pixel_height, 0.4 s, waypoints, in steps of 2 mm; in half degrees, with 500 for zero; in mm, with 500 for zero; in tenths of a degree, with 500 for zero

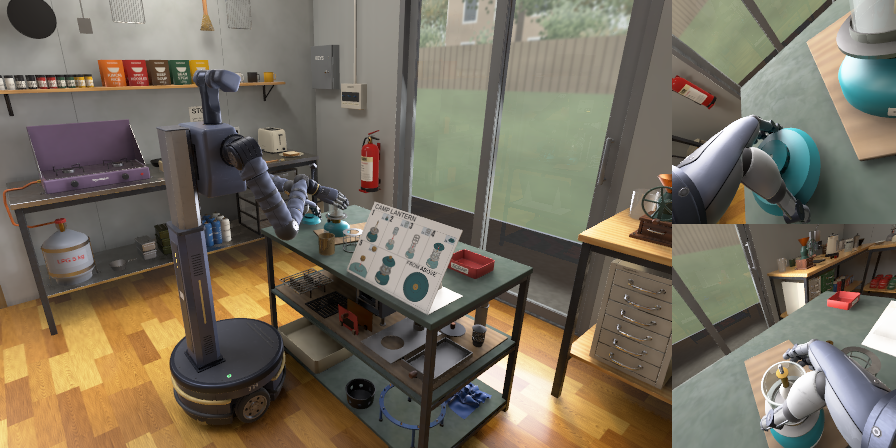R -5 592 1923, 29 69 67, 92 -1 -39, 92, tips 15 -7 124, 21 100 126, 4 100 125, -13 101 122, -28 99 105. L -143 738 2057, 0 100 0, -78 0 -63, 96, tips 15 21 118, 21 -109 123, 4 -110 124, -12 -107 121, -28 -103 103. Base. Camera 1503, 0 35 94, 100 1 0

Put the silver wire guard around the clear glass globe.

R334190484501500500504t500496499i500505499m500506500r500506500l500506498 L309220383t498493502i499502500m501506501r500504501 B500500500
